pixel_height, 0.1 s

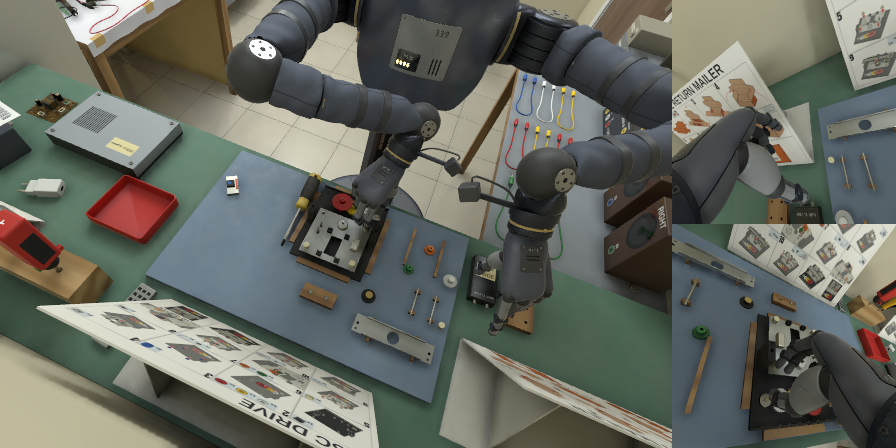R 149 650 441, 2 100 -2, -71 0 -70, 30, tips 15 24 124, 24 70 125, 6 68 126, -10 41 66, -22 39 59. L 310 544 218, 0 100 0, 1 0 100, 63, tips 15 5 124, 15 -100 125, 6 -44 75, -10 -40 66, -21 -39 59. Camera 708, 9 84 54, 99 -10 0

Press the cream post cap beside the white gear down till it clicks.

R372215055505499498493t500503500i500496500m500497500r500500499l500500500 L483300155500502500485t500488500i500513500m500501500r500500500l500500499
